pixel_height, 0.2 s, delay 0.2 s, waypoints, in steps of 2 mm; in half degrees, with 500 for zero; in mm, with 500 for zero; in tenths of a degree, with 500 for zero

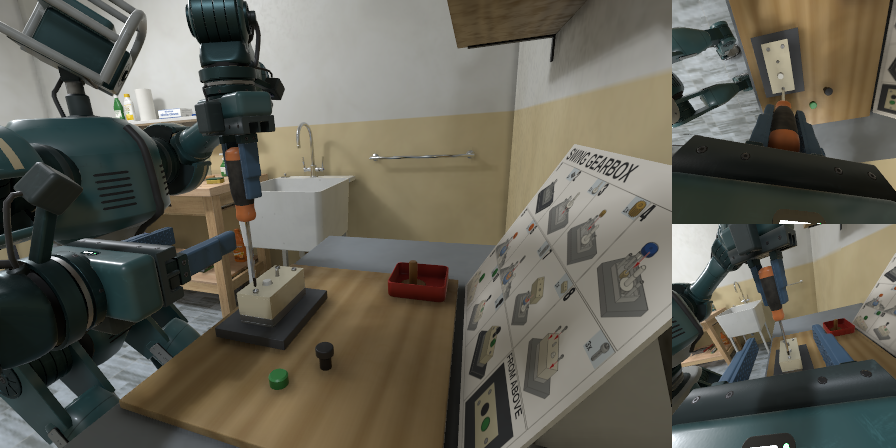R -164 107 356, 36 0 93, 93 0 -36, 76. L -130 71 471, 1 100 2, 71 1 -70, 29. Base. Camera 1159, -2 26 96, 100 6 0

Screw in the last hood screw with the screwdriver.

R192240525 L243187544500394500472 B500500500
